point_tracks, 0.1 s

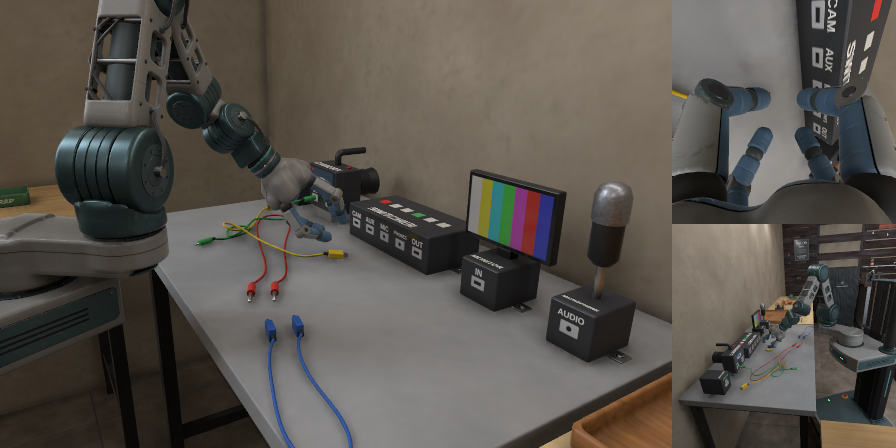R -13 -3 1030, 67 64 37, 68 -33 -65, 44, tips 0 -32 157, 31 0 157, 0 31 157, -32 0 157. Base. Camera 391, 0 -95 -31
0: (284.4, 180.7, 0.985)
1: (317.3, 227.1, 1.051)
2: (339.3, 216.0, 1.009)
3: (0.000, -0.032, 0.157)
4: (0.031, 0.000, 0.157)
5: (0.000, 0.031, 0.157)
6: (-0.032, 0.000, 0.157)
base: (0.000, 0.000, 0.000)

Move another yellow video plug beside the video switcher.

0: (282.8, 178.6, 0.986)
1: (316.6, 224.2, 1.051)
2: (336.4, 214.2, 1.015)
3: (0.000, -0.027, 0.158)
4: (0.027, 0.000, 0.158)
5: (0.000, 0.027, 0.158)
6: (-0.028, 0.000, 0.158)
